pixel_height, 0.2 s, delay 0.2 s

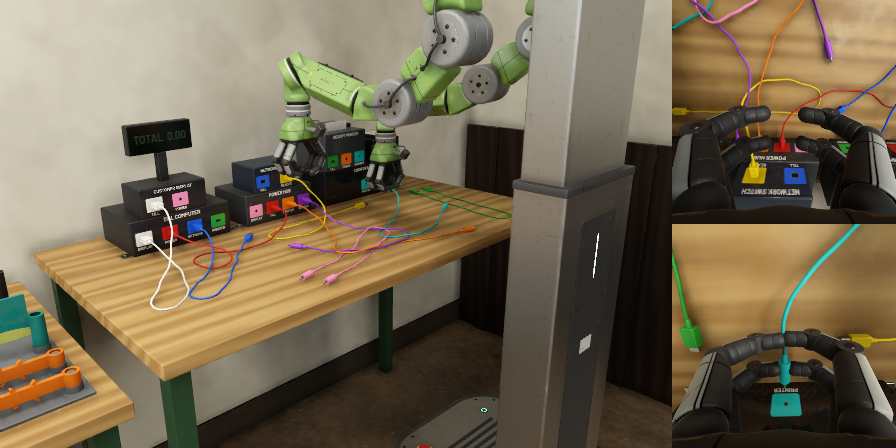R 138 447 1679, 0 100 -1, -76 0 -66, 0, tips 17 -4 128, 18 5 129, -18 11 128, -18 -10 128. L -95 332 1407, 0 100 0, -75 0 -66, 27, tips 18 21 131, 18 -21 131, -18 -21 131, -18 21 131. Base. Camera 477, -1 31 95, 100 2 0

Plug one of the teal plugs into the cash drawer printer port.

R384191029501499500500t501522479i500465463m500464466r500535468 L300176146500500500501t500501500i500500500m500499500r500501500 B500500500
